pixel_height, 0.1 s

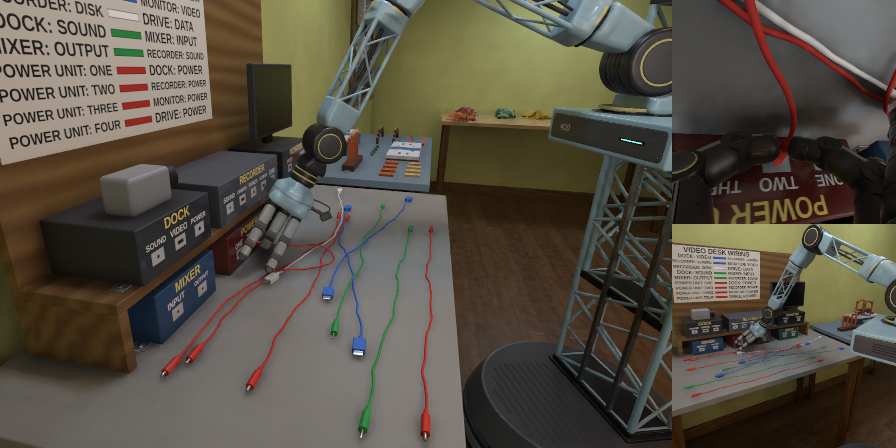R -161 397 886, -50 85 -18, 7 -17 -98, 5, tips 0 -16 156, 30 107 171, 0 12 159, -30 99 174. Camera 421, 1 35 94, 100 -2 0

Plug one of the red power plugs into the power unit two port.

R260247024500508501495t500516490i500498501m500473481r500497502
